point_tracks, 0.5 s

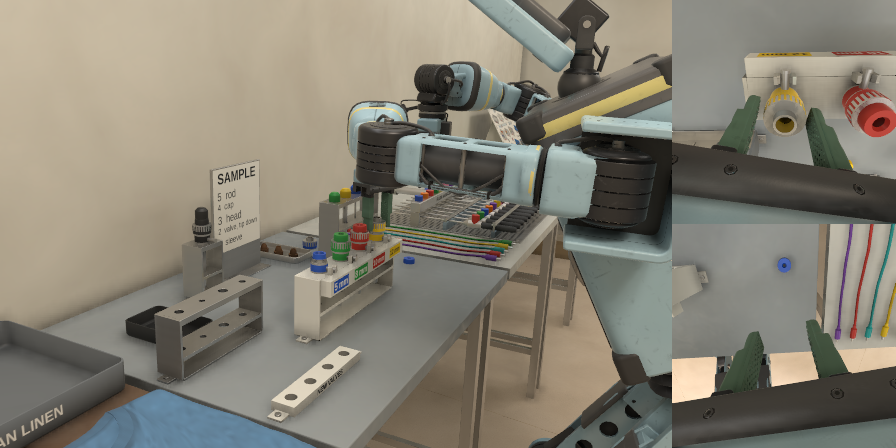R 223 -132 1523, -2 97 25, 33 -23 91, 44. L 87 -2 1364, -2 97 25, -68 17 -72, 47. Base. Camera 501, 2 -97 -26
0: (431.1, 117.0, 1.493)
1: (425.5, 169.8, 1.494)
2: (430.9, 165.7, 1.552)
10: (378.0, 166.5, 1.334)
11: (365.6, 224.7, 1.340)
12: (385.5, 219.4, 1.388)
base: (0.000, 0.000, 0.000)

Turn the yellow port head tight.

0: (431.1, 117.1, 1.492)
1: (425.5, 169.9, 1.493)
2: (430.9, 165.8, 1.552)
10: (377.9, 166.3, 1.334)
11: (382.3, 225.7, 1.333)
12: (369.5, 218.1, 1.394)
